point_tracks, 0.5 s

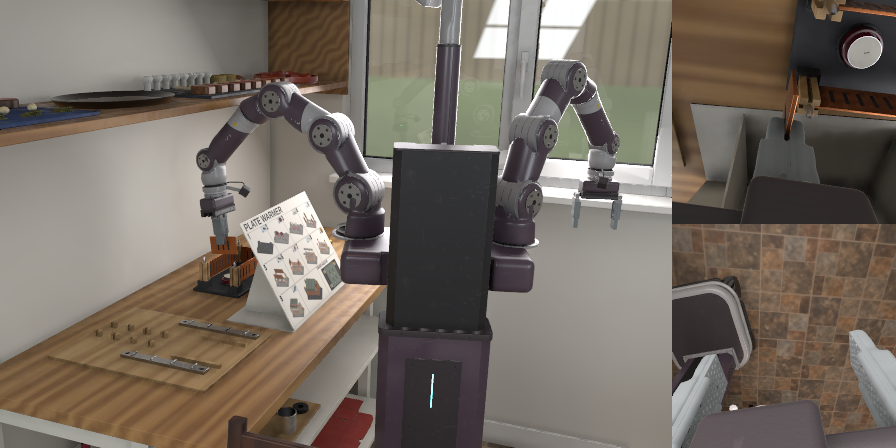R 713 -2 1932, -2 97 26, 100 4 -8, 94. L -314 43 1933, 10 98 19, 44 -21 87, 2. Base. Camera 717, 2 -97 -26
0: (598.5, 179.7, 1.901)
1: (572.1, 221.5, 1.937)
2: (614.5, 223.4, 1.928)
10: (215.5, 196.0, 1.911)
11: (223.6, 237.8, 1.943)
12: (219.0, 239.7, 1.924)
base: (0.000, 0.000, 0.000)

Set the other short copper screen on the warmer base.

0: (598.2, 179.6, 1.901)
1: (571.9, 221.5, 1.937)
2: (614.3, 223.2, 1.928)
10: (214.0, 198.3, 1.913)
11: (222.3, 239.9, 1.946)
12: (218.4, 241.7, 1.928)
base: (0.000, -0.001, 0.000)
